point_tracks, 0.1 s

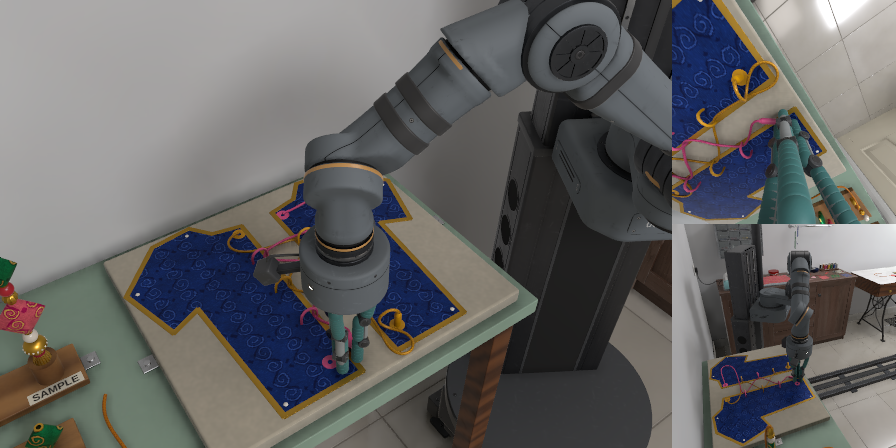R 13 170 856, 2 74 67, 67 49 -56, 14. Base. Camera 715, -2 -74 -67
0: (344.2, 292.3, 0.775)
1: (336.3, 346.3, 0.866)
2: (354.0, 362.2, 0.847)
base: (0.000, 0.000, 0.000)

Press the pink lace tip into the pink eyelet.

0: (345.9, 285.5, 0.776)
1: (334.2, 341.7, 0.865)
2: (356.1, 360.9, 0.841)
